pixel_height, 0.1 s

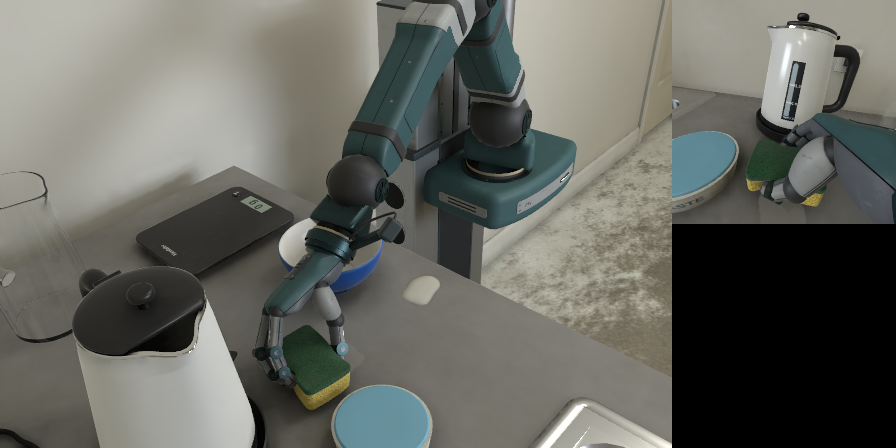R -72 553 538, 13 83 -54, -91 -12 -41, 47, tips 16 14 124, 21 74 125, 4 76 125. Camera 581, -4 55 84, 100 8 0

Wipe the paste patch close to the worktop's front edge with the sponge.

R318349062500498500485t500507500i500498500m500498500
